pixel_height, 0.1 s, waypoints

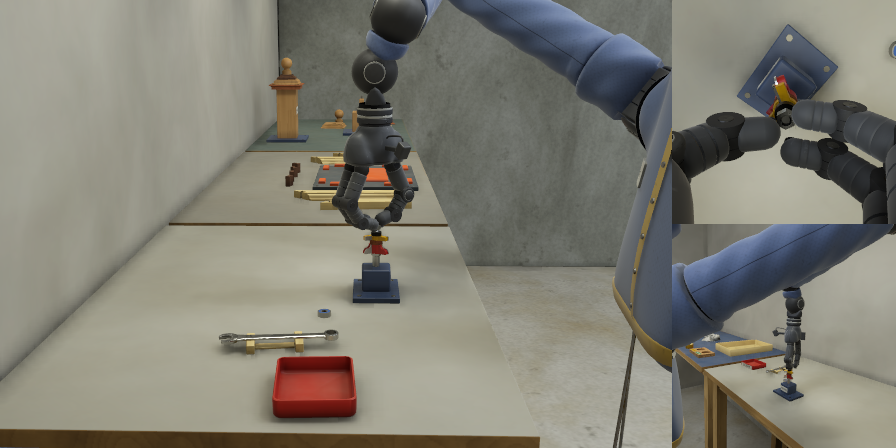R 65 320 1314, 0 100 1, -85 1 -53, 3, tips 0 -14 158, 15 15 160, -15 9 159. Base. Camera 440, 0 23 97, 100 1 0

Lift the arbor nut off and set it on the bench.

R373226120500462500497t500503498i500497498 B500500500
